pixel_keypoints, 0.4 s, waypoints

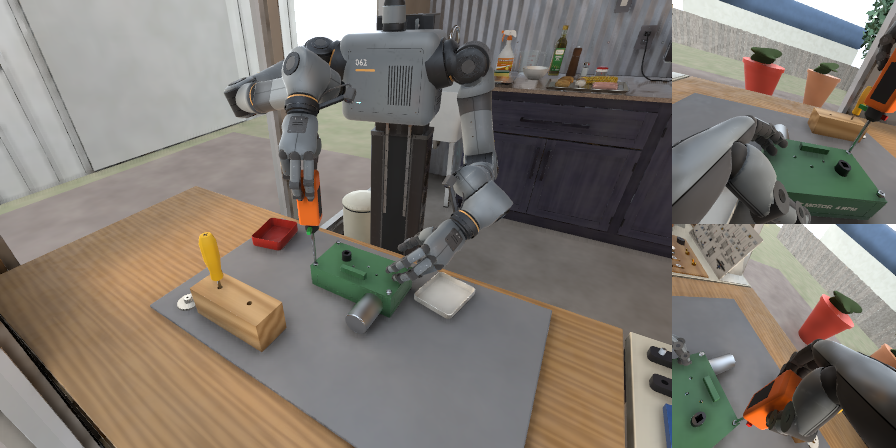R -54 -71 675, 3 85 53, -15 53 -83, 36, tips 17 20 124, 26 72 124, 6 72 125, -14 42 57. L 138 76 747, -73 41 55, 33 -49 81, 80, tips 17 1 123, 28 -95 125, 6 -95 124, -13 -41 67. Camera 548, -4 -85 -53

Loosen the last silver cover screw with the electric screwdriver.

R468362509474445498470459517t503531491i499485496m500484495r500499500 L612522501567533505558576500t500501500i500500500m500498500r500500500
